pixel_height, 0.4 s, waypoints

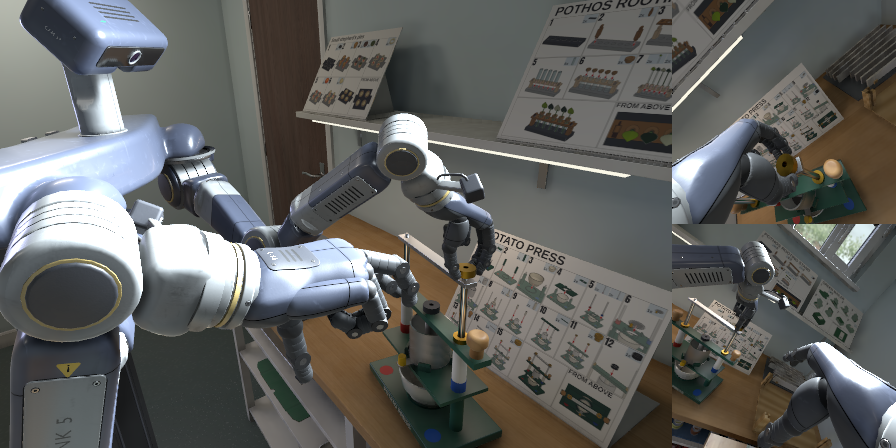R 3 236 328, 35 90 26, 81 -43 39, 96, tips 15 -12 123, 24 105 124, 7 106 126, -10 40 66, -21 39 60. L 187 320 592, -1 100 0, -88 -1 -47, 26, tips 16 -28 124, 23 -68 125, 6 -69 124, -10 -40 65, -21 -39 58. Base. Camera 675, -2 37 93, 100 6 0

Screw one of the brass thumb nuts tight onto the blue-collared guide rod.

R352328439500500501499t500500500i500500500m500500500r500500499l500500500 L464268354499605500485t500490498i500505499m500503499r500500496l501499497 B500500500
